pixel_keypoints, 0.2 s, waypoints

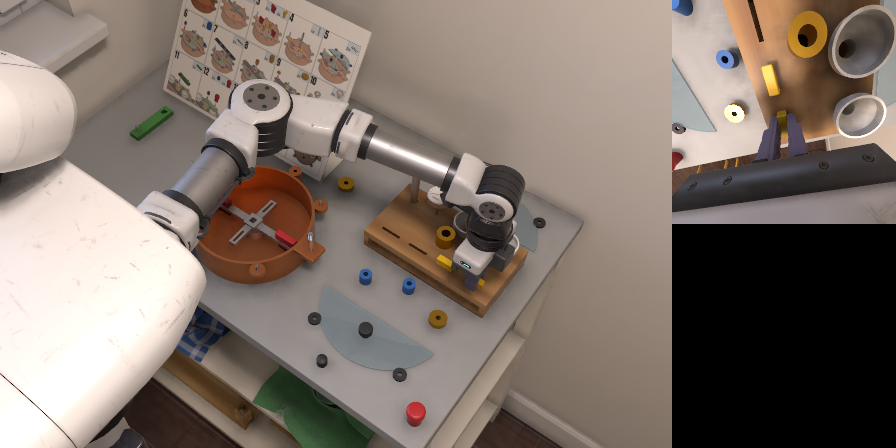R 231 91 1283, -1 60 80, 63 -62 47, 11. Base. Camera 1949, 1 -61 -80

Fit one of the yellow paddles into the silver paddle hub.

R648514497634584499641572495
